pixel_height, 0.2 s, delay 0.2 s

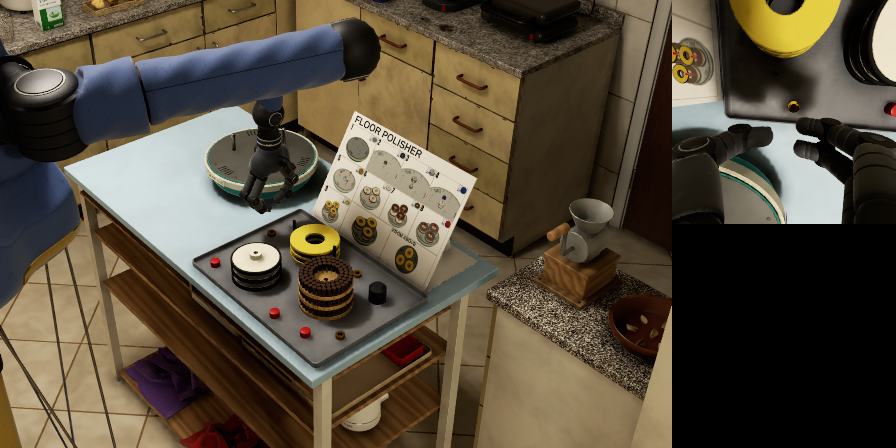R -154 1311 1918, 0 100 0, -74 0 -68, 24, tips 0 -24 158, 15 23 160, -15 23 160. Base. Camera 1393, 0 58 81, 100 -1 0

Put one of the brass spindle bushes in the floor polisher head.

R272219050500479500499t500499500i500500500m500501500 B500500500
